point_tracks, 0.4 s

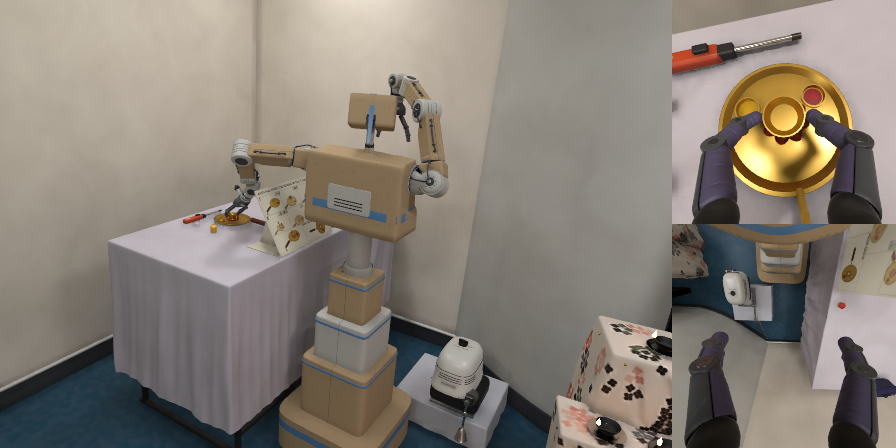R 250 -385 2197, -6 94 33, -84 -22 49, 126, tips 0 -74 146, 0 74 147. L -519 -51 2520, -53 52 67, 69 -19 70, 51, tips 0 34 146, 0 -33 147. Base. Camera 1765, 6 -94 -33
0: (394.7, 107.6, 2.157)
1: (407.1, 137.7, 2.161)
2: (377.2, 133.1, 2.232)
3: (0.000, -0.074, 0.146)
4: (0.000, 0.074, 0.147)
10: (241.8, 199.7, 2.440)
11: (237.9, 211.5, 2.545)
12: (226.2, 214.1, 2.495)
13: (0.000, 0.034, 0.146)
14: (0.000, -0.033, 0.147)
base: (0.000, 0.000, 0.000)

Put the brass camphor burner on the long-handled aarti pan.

0: (394.7, 107.5, 2.157)
1: (407.1, 137.7, 2.161)
2: (377.2, 133.1, 2.232)
10: (239.5, 196.7, 2.425)
11: (235.9, 208.7, 2.531)
12: (223.9, 211.3, 2.481)
13: (0.000, 0.035, 0.146)
